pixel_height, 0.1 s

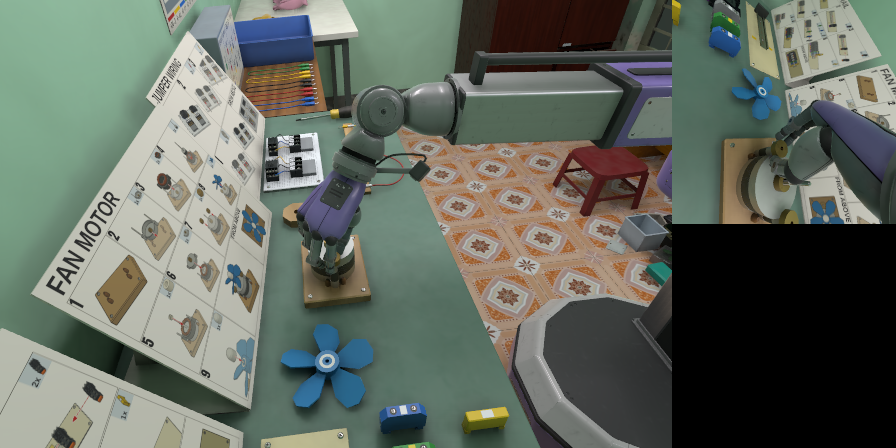R -36 452 449, -14 98 11, -55 2 -84, 24, tips 15 28 122, 24 67 123, 6 67 123, -9 31 78, -18 32 69. Base. Camera 538, -4 65 76, 100 7 0

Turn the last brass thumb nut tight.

R331255086498489500494t501500500i500494499m500495500r500500500l500501501 B500500500
